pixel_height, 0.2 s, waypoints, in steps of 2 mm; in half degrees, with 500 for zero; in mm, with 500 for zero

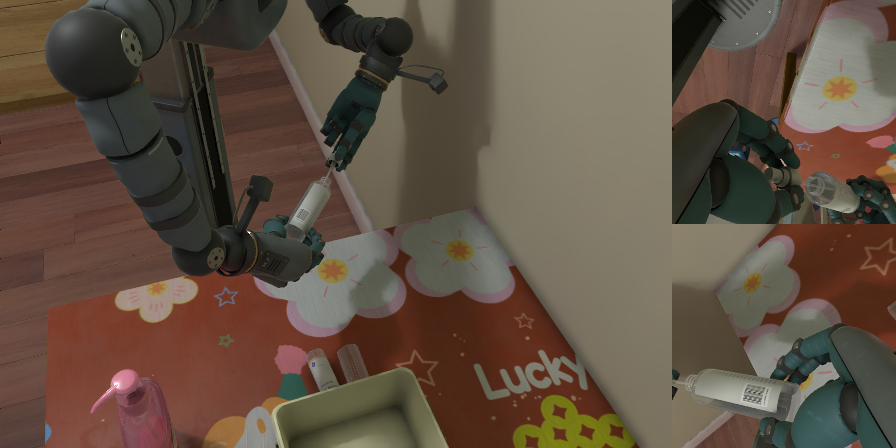R -59 658 607, 5 44 90, 82 50 -29, 27, tips 16 25 124, 24 68 125, 7 66 124, -10 43 56, -22 42 51. L 6 631 742, -42 19 -89, 22 -93 -30, 13, tips 15 -32 124, 23 -59 125, 5 -62 125, -10 -43 56, -22 -42 51. Camera 1490, 0 73 69, 100 0 0

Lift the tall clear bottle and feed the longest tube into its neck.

R298225417500500500485t505541481i497478492m499480491r500500500l500500500 L337159429500500500487t500488496i499504499m500508497r500500500l501501501
